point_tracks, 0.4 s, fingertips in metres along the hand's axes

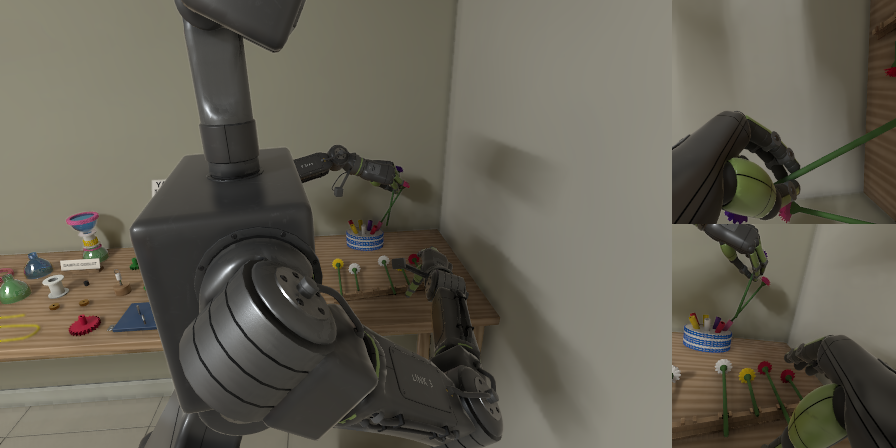R 207 128 967, -21 44 87, 40 -78 49, 96, tips 15 -12 123, 21 106 124, 4 106 125, -13 107 122, -28 104 102. L 187 -115 1220, 54 34 77, -81 -5 59, 3, tips 15 -37 124, 24 -56 125, 7 -56 125, -10 -41 63, -21 -40 56. Base. Camera 637, -4 -91 -41
0: (435.3, 255.7, 0.862)
1: (408.0, 292.0, 0.938)
2: (421.4, 254.3, 0.995)
3 thumb: (0.015, -0.012, 0.123)
4 index: (0.021, 0.106, 0.124)
5 middle: (0.004, 0.106, 0.125)
6 ring: (-0.013, 0.107, 0.122)
7 little: (-0.028, 0.104, 0.102)
10: (375.7, 171.5, 1.127)
11: (389.2, 187.9, 1.227)
12: (395.6, 187.8, 1.213)
13 thumb: (0.015, -0.037, 0.124)
14 index: (0.024, -0.056, 0.125)
15 middle: (0.007, -0.056, 0.125)
16 ring: (-0.010, -0.041, 0.063)
17 little: (-0.021, -0.040, 0.056)
base: (0.000, 0.000, 0.000)

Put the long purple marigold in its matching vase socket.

0: (435.4, 255.7, 0.862)
1: (408.1, 292.1, 0.938)
2: (421.5, 254.3, 0.995)
10: (362.1, 174.6, 1.166)
11: (376.3, 180.8, 1.272)
12: (381.5, 181.6, 1.261)
13 thumb: (0.015, -0.041, 0.123)
14 index: (0.023, -0.054, 0.125)
15 middle: (0.006, -0.054, 0.124)
16 ring: (-0.010, -0.041, 0.062)
